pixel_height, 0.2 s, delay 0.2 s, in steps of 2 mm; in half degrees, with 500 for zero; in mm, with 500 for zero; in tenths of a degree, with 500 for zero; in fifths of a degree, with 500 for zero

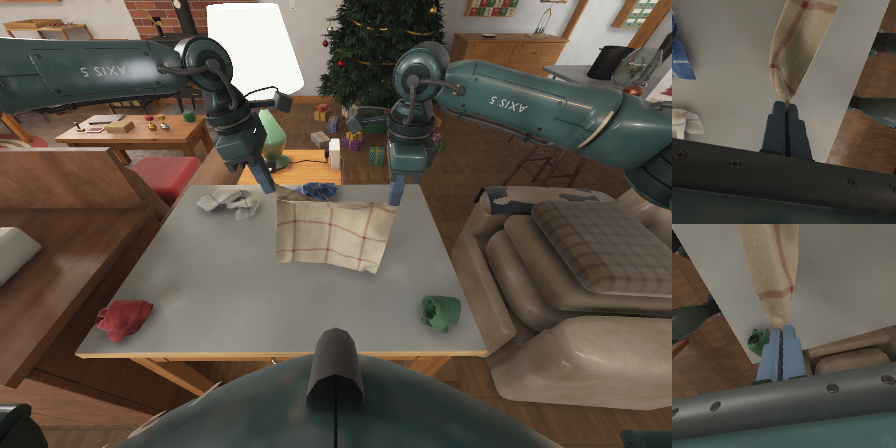R 111 297 368, 0 100 0, 10 0 100, 2. L -132 288 394, 23 97 1, 4 0 -100, 2. Base. Head 0 45. Camera 1321, 0 71 71, 100 0 0

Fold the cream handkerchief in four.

R412183532500494499501 L272176536500502504501 B500500500
